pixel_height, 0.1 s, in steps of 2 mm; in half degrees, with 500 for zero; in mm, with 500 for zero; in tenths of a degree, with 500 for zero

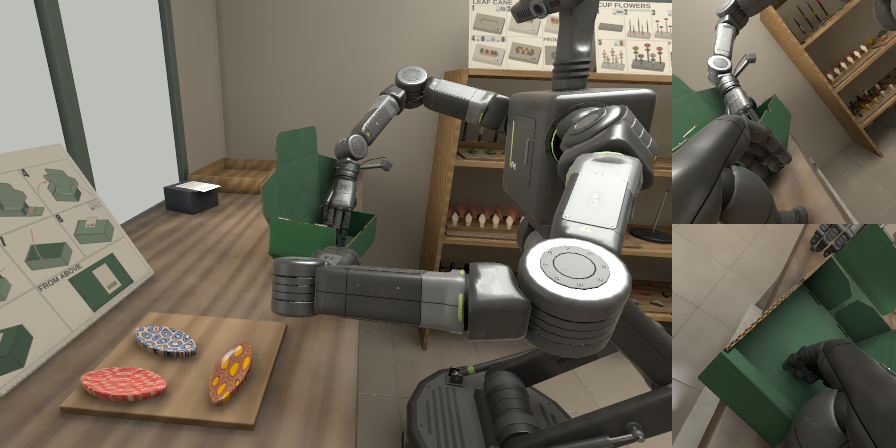R 35 366 914, -2 99 10, -20 10 -98, 94, tips 15 -8 124, 21 101 125, 4 100 124, -13 102 122, -28 100 105. L 33 356 594, 16 85 50, -27 52 -81, 44, tips 15 -17 124, 21 -76 125, 4 -77 125, -12 -77 122, -28 -79 109. Base. Camera 1167, 1 35 94, 100 -4 0

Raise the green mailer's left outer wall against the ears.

R344235394504499497497t500502501i500500500m501498503r500500500l500501499 L327291405501504499499t500500500i500500500m500501499r500499499l500500500
